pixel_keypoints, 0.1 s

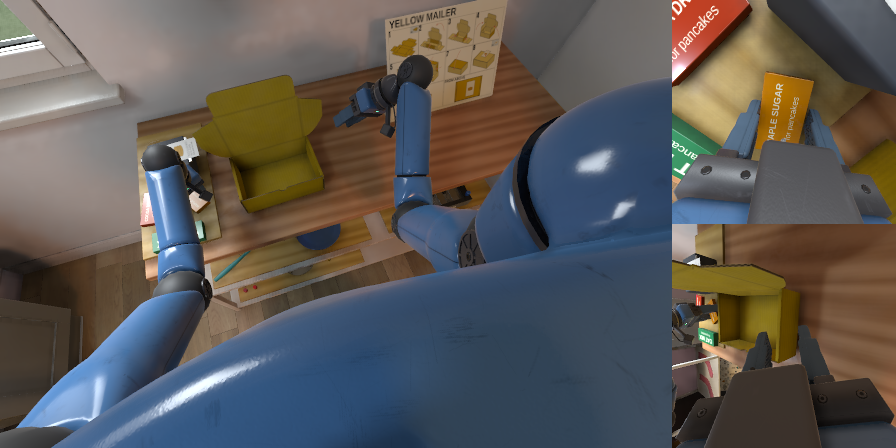R 22 -283 766, -66 17 73, 69 -24 69, 34. L -431 -79 848, -16 29 95, 63 -71 32, 54. Base. Camera 767, 0 -41 -91

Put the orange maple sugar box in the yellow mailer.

R541312500 L343434499366450497349471501 B500500500
